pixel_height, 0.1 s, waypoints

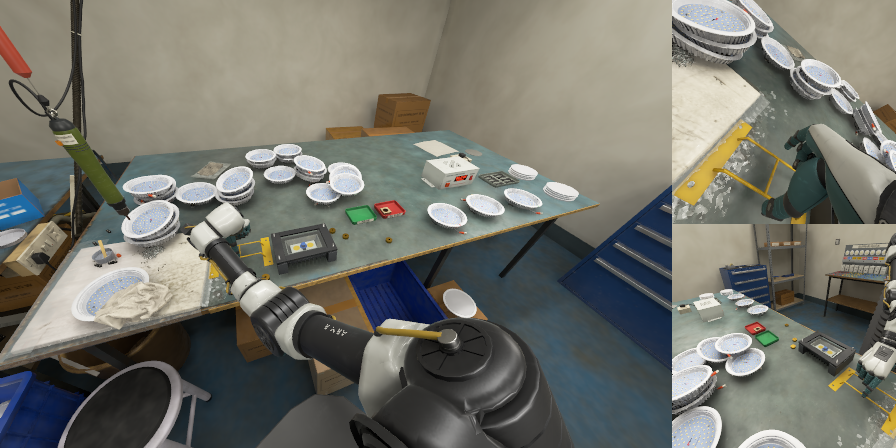R -313 584 540, 0 100 0, -34 0 94, 54, tips 15 0 125, 15 94 126, 6 44 74, -10 40 66, -21 39 59. Base. Head -45 38. Camera 643, 3 66 75, 100 -5 0

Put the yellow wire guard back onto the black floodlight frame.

R238250029501499500499t500500500i500500500m500500500r500500500l499500501 B500500500 E503500
